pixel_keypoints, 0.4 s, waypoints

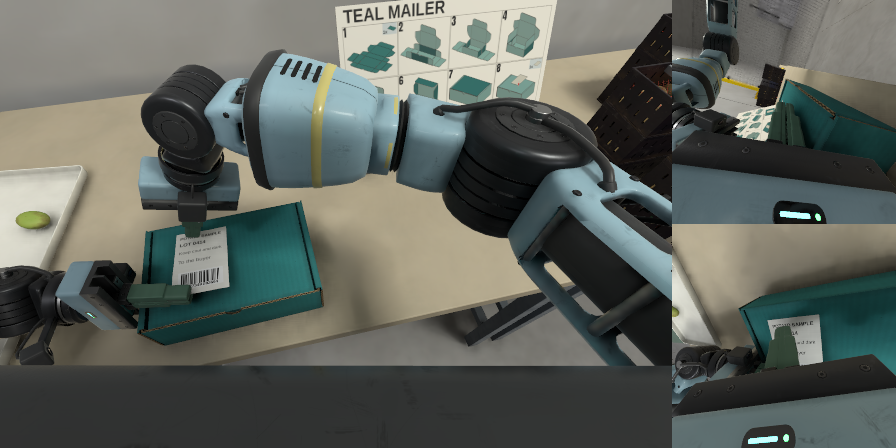R -215 6 479, -33 57 75, 91 0 41, 0. L -211 97 436, 100 -2 9, -6 63 77, 0. Base. Camera 1299, 0 -54 -84

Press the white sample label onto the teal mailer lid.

R363437542354514532370513535 L253609499347608496344600504 B500500500
